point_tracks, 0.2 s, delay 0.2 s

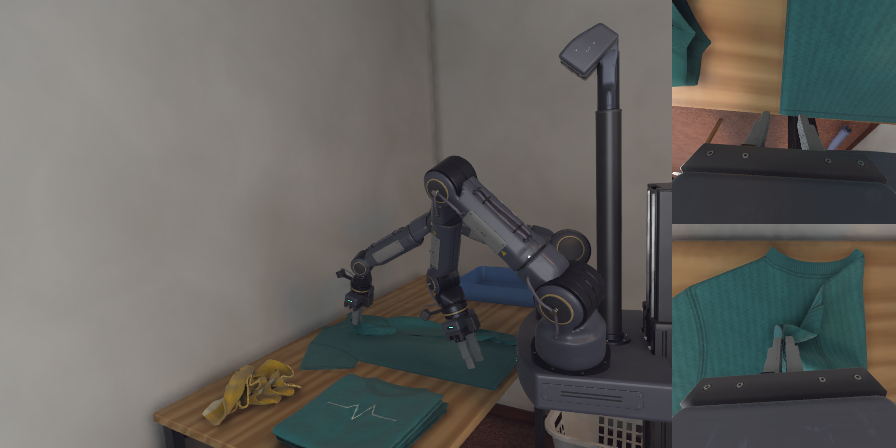R 69 325 1779, -8 90 44, 58 -31 75, 5. L 356 350 1352, 35 93 -7, 59 -17 79, 40. Base. Camera 1404, -8 -99 -15
0: (359.2, 289.2, 1.726)
1: (353.5, 320.7, 1.769)
2: (357.6, 317.3, 1.788)
10: (456.6, 314.8, 1.360)
11: (478.0, 354.7, 1.376)
12: (469.0, 363.4, 1.328)
base: (0.000, 0.000, 0.000)

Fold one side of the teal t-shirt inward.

0: (353.2, 298.9, 1.703)
1: (353.0, 325.6, 1.770)
2: (356.0, 321.5, 1.783)
10: (456.6, 314.9, 1.360)
11: (478.0, 354.8, 1.375)
12: (469.0, 363.4, 1.328)
